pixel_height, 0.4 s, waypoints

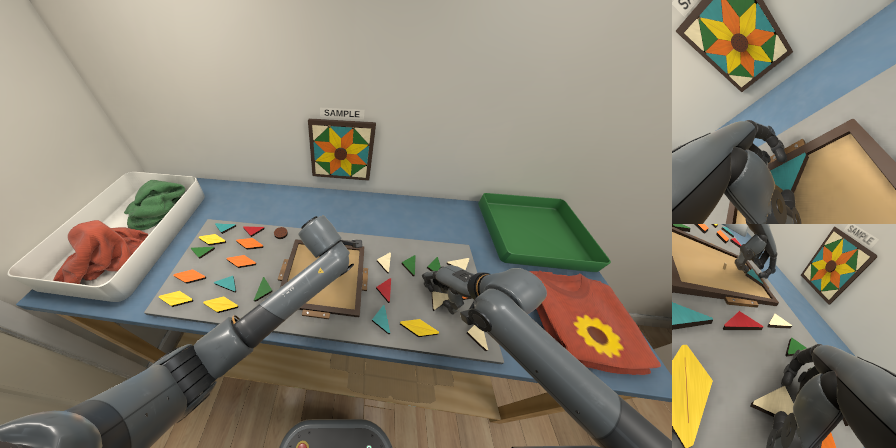R 273 611 307, 0 100 -1, -39 0 92, 19, tips 17 22 108, 26 70 108, 6 44 73, -13 40 65. L -29 602 455, -1 100 0, 6 0 -100, 22, tips 17 -20 108, 26 -71 110, 6 -45 64, -13 -42 57. Base. Camera 631, 0 73 68, 100 0 0

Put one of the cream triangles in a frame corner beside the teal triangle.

R438296020500500500485t501506499i499495499m500500496r500500496 L325250029500500500503t500502500i500496500m500501509r500502508 B500500500
